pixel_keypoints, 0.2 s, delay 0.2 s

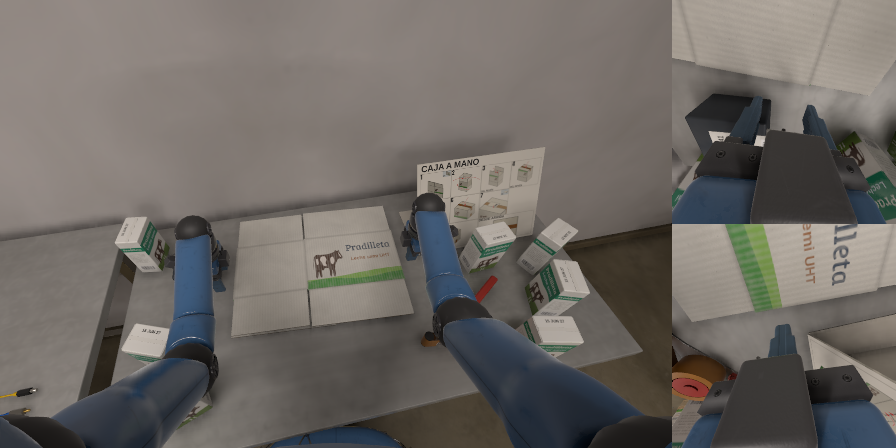R 230 98 957, 0 62 78, -13 -78 61, 0. L -334 155 910, 0 62 78, 13 78 -62, 60. Base. Head 0 52. Camera 880, 0 -62 -78

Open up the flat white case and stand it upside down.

R581516514 L374549514 B500500500
